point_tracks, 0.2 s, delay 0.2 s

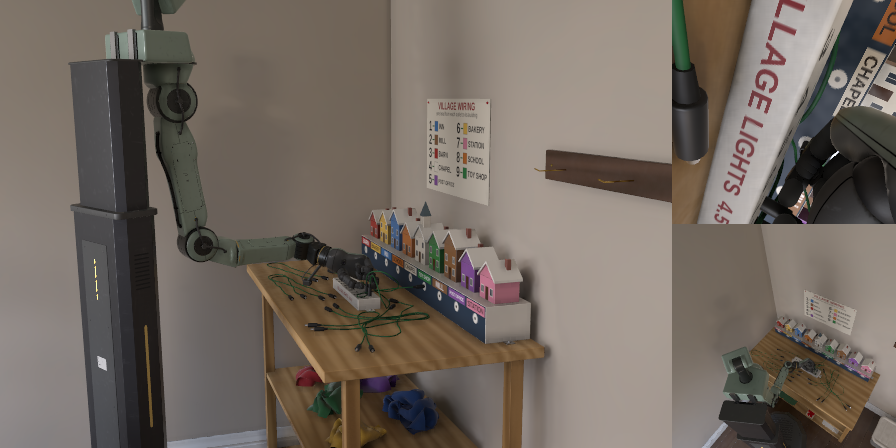R 93 187 2214, 40 45 -80, 90 -2 44, 2, tips 21 40 128, 24 68 132, 8 54 76, -13 52 67. Base. Camera 613, -2 -99 -17
0: (349.7, 266.4, 2.310)
1: (363.3, 286.5, 2.209)
2: (369.8, 286.1, 2.219)
3: (0.021, 0.040, 0.128)
4: (0.024, 0.068, 0.132)
5: (0.008, 0.054, 0.076)
6: (-0.013, 0.052, 0.067)
base: (0.000, 0.000, 0.000)

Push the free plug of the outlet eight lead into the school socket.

0: (344.0, 256.8, 2.346)
1: (355.1, 277.5, 2.245)
2: (364.9, 276.9, 2.259)
3: (0.021, 0.033, 0.129)
4: (0.023, 0.079, 0.131)
5: (0.008, 0.052, 0.087)
6: (-0.013, 0.050, 0.076)
